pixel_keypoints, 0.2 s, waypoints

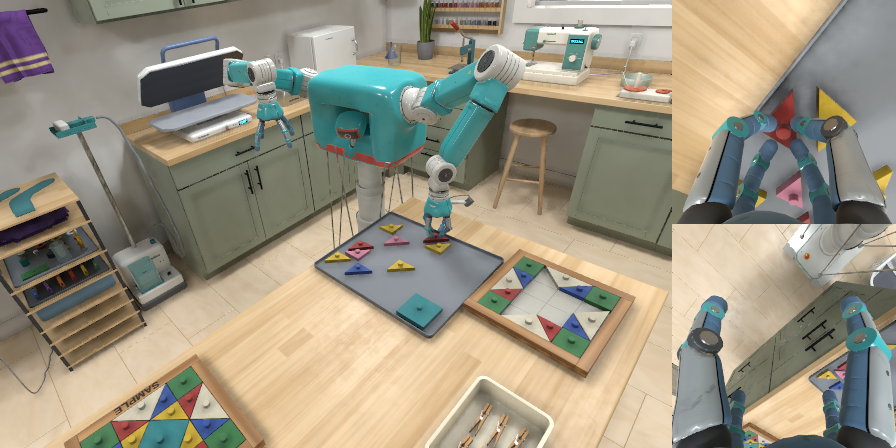R -199 -276 1280, 10 82 56, 72 33 -61, 126, tips 0 -73 123, 72 0 123, 0 72 123, -72 0 123. L 312 24 1215, 9 82 56, 62 40 -68, 23, tips 0 18 123, 18 0 123, 0 -18 123, -18 0 124. Base. Camera 766, -10 -82 -56

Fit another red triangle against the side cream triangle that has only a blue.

R432319500 L601464504602516507594510501t500494499i493500498m500507498r508500498 B500500500
